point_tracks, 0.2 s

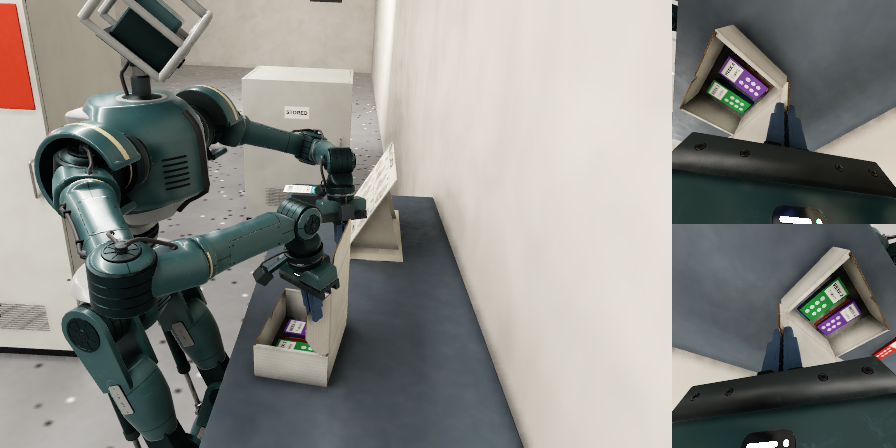R -40 167 1007, 11 84 53, -72 -30 62, 2. L 15 60 1271, 3 98 21, 94 -11 33, 2. Base. Camera 753, 4 -92 -40
0: (304.7, 260.5, 0.943)
1: (317.7, 314.1, 1.000)
2: (309.5, 309.4, 1.014)
10: (339.8, 198.3, 1.245)
11: (345.8, 247.6, 1.274)
12: (337.0, 248.7, 1.267)
base: (0.000, 0.000, 0.000)

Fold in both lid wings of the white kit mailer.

0: (300.8, 259.0, 0.950)
1: (314.2, 313.2, 1.004)
2: (308.1, 308.4, 1.018)
10: (335.9, 198.5, 1.240)
11: (342.7, 247.5, 1.272)
12: (335.3, 249.0, 1.263)
